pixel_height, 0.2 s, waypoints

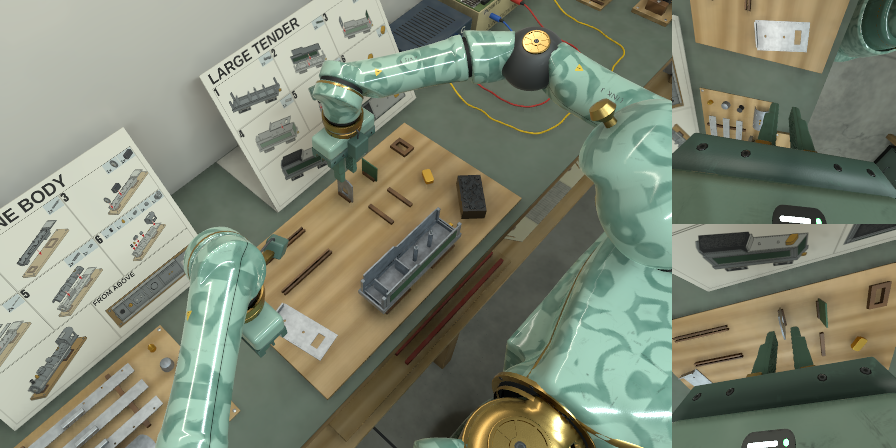R -21 856 690, 0 100 0, 70 0 71, 20. L -148 769 321, 0 100 0, 71 0 -70, 16. Base. Camera 948, -4 83 55, 100 4 0

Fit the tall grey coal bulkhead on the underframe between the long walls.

R344179066500499500500 L254339179500500500500 B500500500
